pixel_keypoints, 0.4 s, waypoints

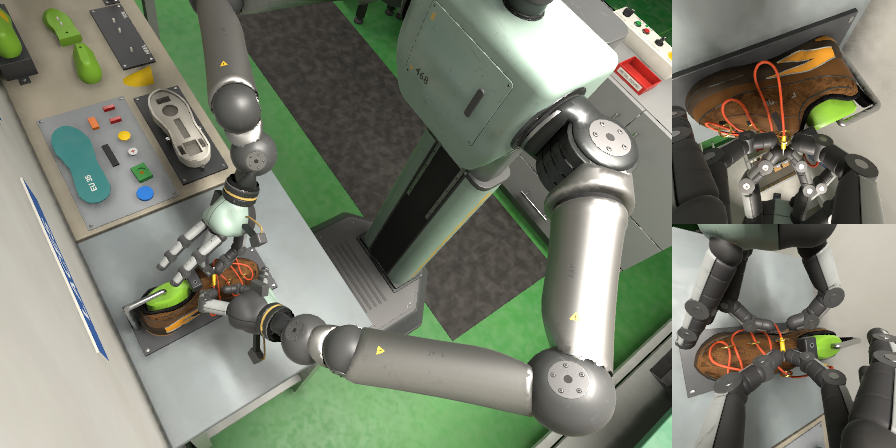R -223 80 859, -38 85 38, -63 7 -77, 0, tips 0 -10 144, 23 93 136, 0 8 147, -23 93 136. L -219 122 863, -74 -24 63, -66 9 -75, 14, tips 0 17 129, 23 -102 129, 0 -15 131, -23 -103 129. Base. Camera 1779, 20 -47 -86

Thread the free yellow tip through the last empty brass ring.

R386452486380537494367541490t500501500i500501500m500496498r500501500 L434635464382593461400586467t500500500i500501500m500500500r500501500 B500500500
